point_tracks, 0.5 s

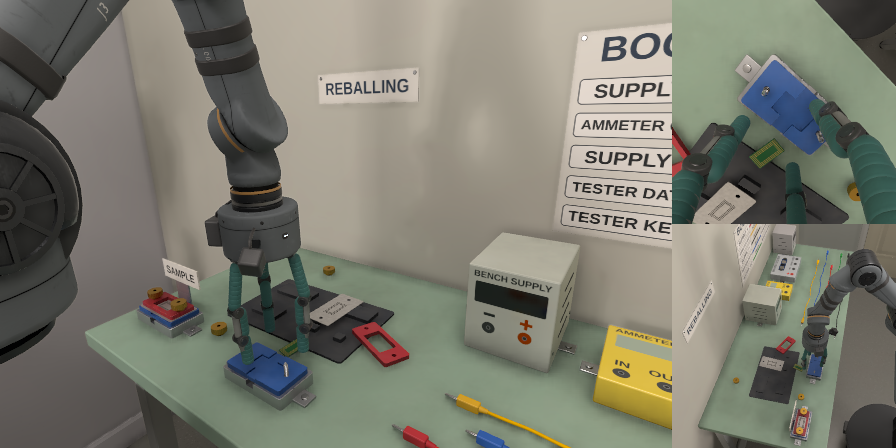R -89 163 571, 5 95 32, -69 26 -67, 72. Base. Camera 384, -4 -95 -31
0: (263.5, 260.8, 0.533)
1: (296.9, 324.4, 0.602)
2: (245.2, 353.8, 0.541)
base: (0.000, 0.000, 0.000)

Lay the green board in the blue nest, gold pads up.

0: (276.1, 251.6, 0.578)
1: (307.8, 317.3, 0.628)
2: (264.5, 325.5, 0.617)
